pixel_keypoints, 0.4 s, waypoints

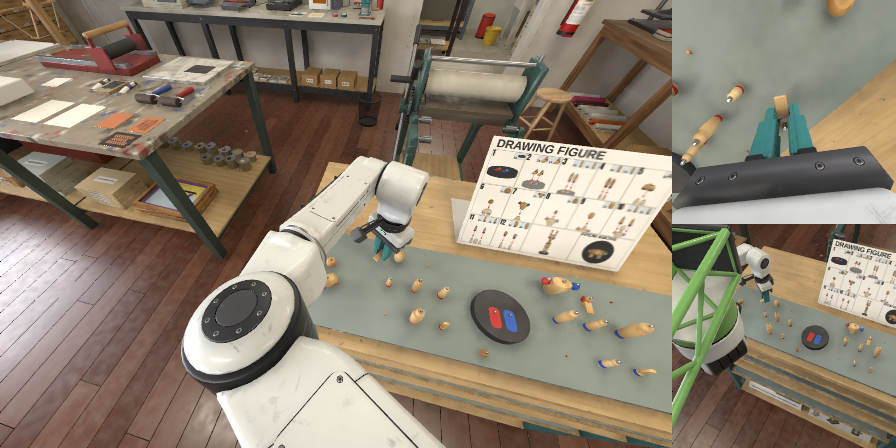R 121 71 595, 0 62 79, -63 -61 48, 16. Base. Camera 1422, 0 -62 -79

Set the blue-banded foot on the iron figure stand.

R631510371612559401603553384
